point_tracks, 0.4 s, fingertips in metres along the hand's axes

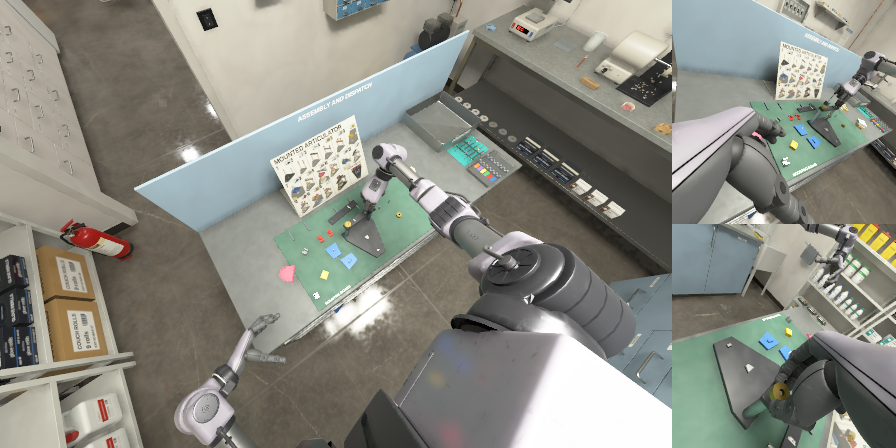R 150 -73 923, -2 43 90, -59 72 -36, 19, tips 15 29 124, 22 62 125, 5 63 125, -12 41 58, -27 38 53. L -165 325 641, 82 8 57, 32 76 -57, 96, tips 15 12 123, 26 -105 124, 5 -106 125, -16 -106 122, -40 -102 103. Base. Head -48 66. Camera 962, 0 -41 -91
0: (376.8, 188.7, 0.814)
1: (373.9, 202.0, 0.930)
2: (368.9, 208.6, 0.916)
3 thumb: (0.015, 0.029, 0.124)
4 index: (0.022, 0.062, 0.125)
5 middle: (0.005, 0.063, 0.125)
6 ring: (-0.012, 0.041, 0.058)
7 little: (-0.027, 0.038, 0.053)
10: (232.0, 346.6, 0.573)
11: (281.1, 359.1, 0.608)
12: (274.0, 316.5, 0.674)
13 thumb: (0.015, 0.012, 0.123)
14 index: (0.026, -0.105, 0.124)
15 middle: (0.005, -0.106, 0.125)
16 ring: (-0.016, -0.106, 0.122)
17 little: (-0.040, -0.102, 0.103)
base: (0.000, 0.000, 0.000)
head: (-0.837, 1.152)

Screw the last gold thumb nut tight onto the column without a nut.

0: (376.8, 189.8, 0.811)
1: (373.7, 205.5, 0.921)
2: (368.0, 205.8, 0.920)
3 thumb: (0.016, 0.043, 0.119)
4 index: (0.021, 0.055, 0.123)
5 middle: (0.005, 0.057, 0.122)
6 ring: (-0.012, 0.042, 0.056)
7 little: (-0.027, 0.039, 0.052)
10: (232.2, 346.5, 0.573)
11: (281.3, 359.0, 0.608)
12: (274.1, 316.5, 0.674)
